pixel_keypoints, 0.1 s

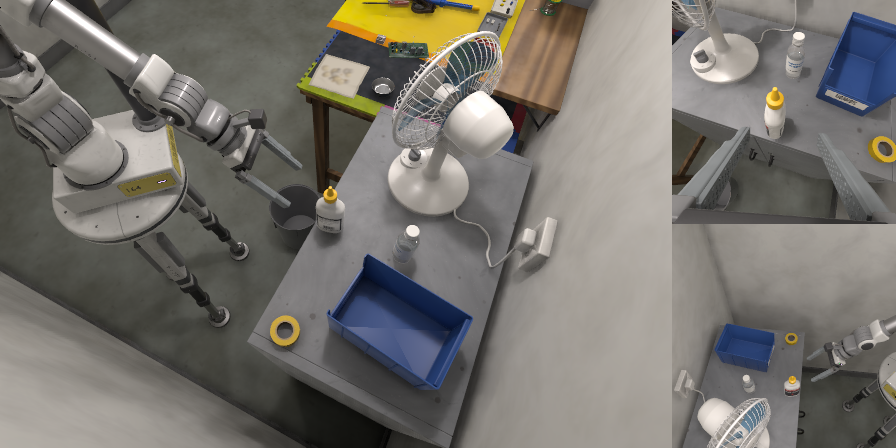R -93 -82 733, 62 47 63, -21 87 -44, 80. Camera 810, 1 -45 -89

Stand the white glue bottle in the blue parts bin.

R415385519465408520453467520
